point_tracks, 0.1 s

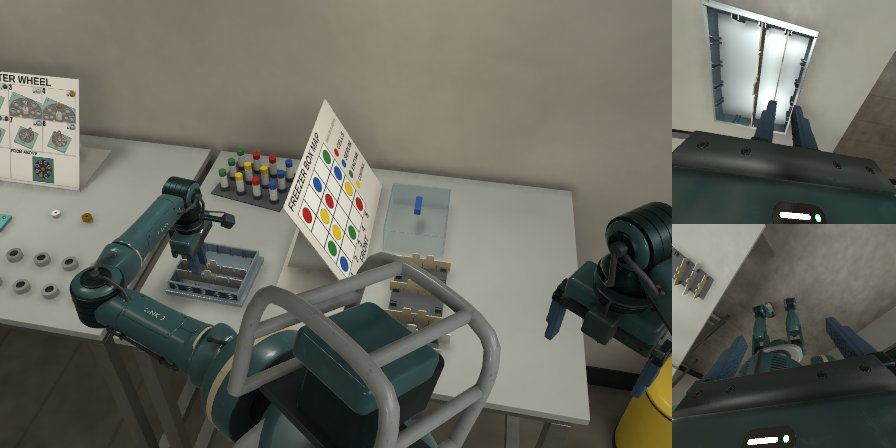R 325 166 806, 2 74 68, 69 48 -54, 110. L -306 90 1434, 2 73 68, -24 67 -70, 22. Base. Camera 1122, -2 -73 -68
0: (621.1, 292.3, 0.725)
1: (549.1, 326.2, 0.841)
2: (643.3, 387.7, 0.771)
10: (188.4, 224.4, 1.352)
11: (194.3, 270.1, 1.419)
12: (201.6, 256.8, 1.449)
base: (0.000, 0.000, 0.000)

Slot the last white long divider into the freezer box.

0: (620.9, 292.5, 0.725)
1: (549.0, 326.2, 0.841)
2: (643.2, 387.8, 0.771)
10: (185.5, 241.1, 1.317)
11: (191.4, 287.7, 1.383)
12: (199.4, 273.1, 1.414)
